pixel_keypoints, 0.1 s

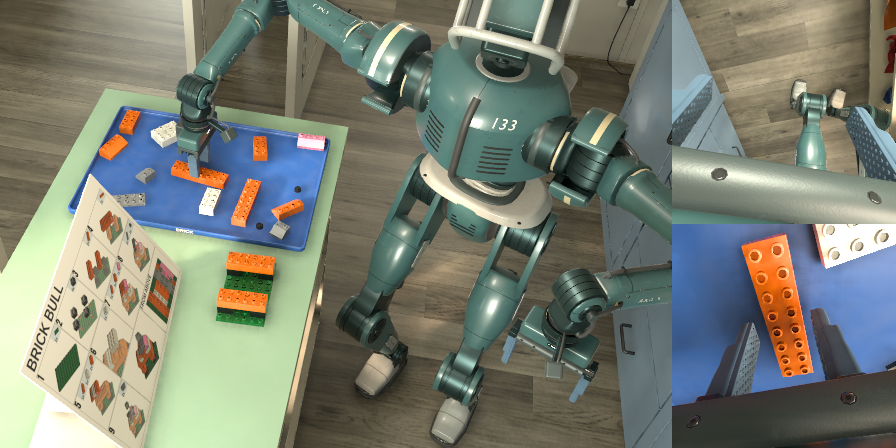R -304 -133 1839, -8 66 75, -30 70 -65, 44. L 331 242 1327, -8 67 74, -82 -46 33, 110. Base. Camera 1335, 8 -67 -74

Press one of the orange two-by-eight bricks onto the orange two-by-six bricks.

R362355504 L723658500 B500500500
